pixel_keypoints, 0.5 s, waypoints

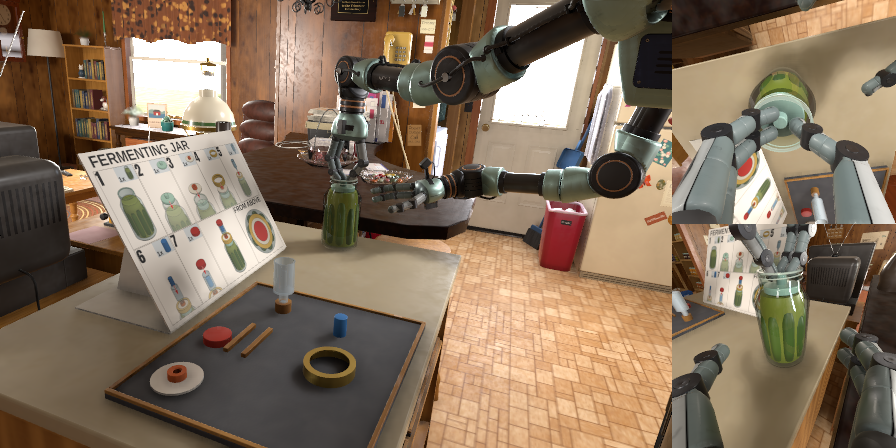R 122 -56 1135, -96 24 -14, -21 -31 93, 115, tips 0 -67 146, 12 65 147, -12 65 147. L 23 -113 1090, -9 96 28, 81 23 -53, 10, tips 0 14 145, 12 -13 146, -12 -14 146. Base. Camera 399, 6 -95 -31

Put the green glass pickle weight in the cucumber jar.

R593449500556475503540456497t500500500i500500500m500500500 L513342494515422493502417496t500501500i500498500m500499500 B500500500
